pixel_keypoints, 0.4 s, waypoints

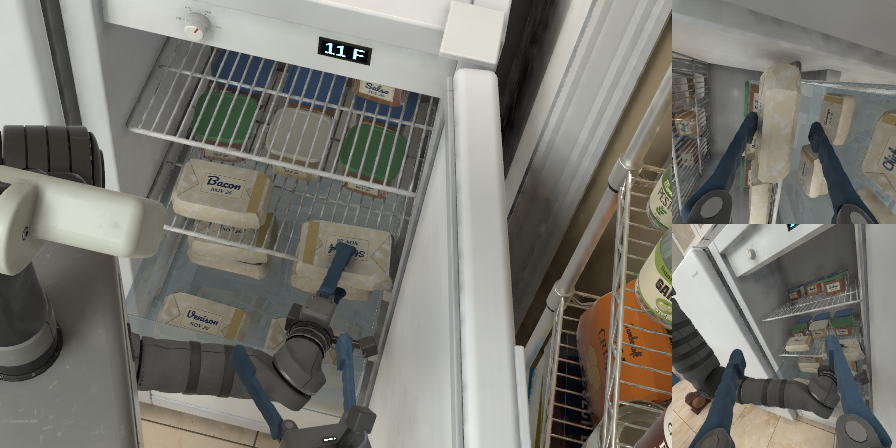R -55 160 1208, -29 -74 61, 92 -6 38, 124. L 6 82 1612, 28 -57 77, -17 76 63, 81. Camera 1596, 9 -58 -81

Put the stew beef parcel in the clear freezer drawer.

R483814500 L480647496500600493508541491
